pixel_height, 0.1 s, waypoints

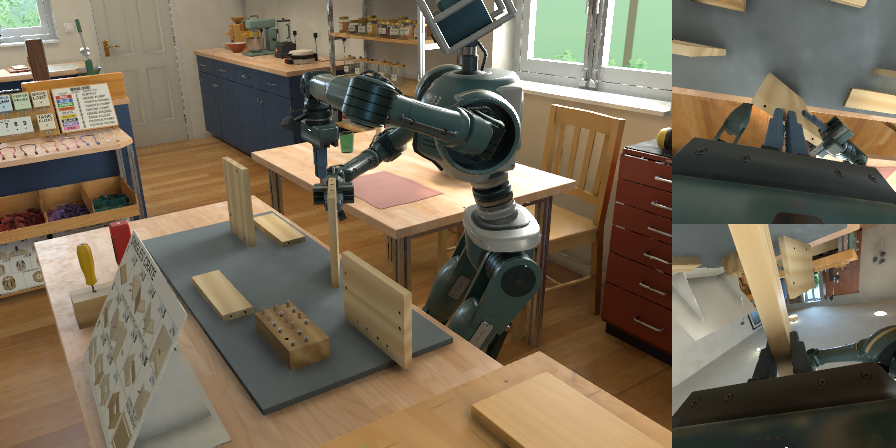R -35 547 1509, -1 1 -100, 100 0 -1, 18. L -58 429 1427, -2 100 3, -43 -3 90, 6. Base. Camera 737, -2 37 93, 100 5 0

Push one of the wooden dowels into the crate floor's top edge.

R332206188501500500483 L328167305497503497494 B500500500
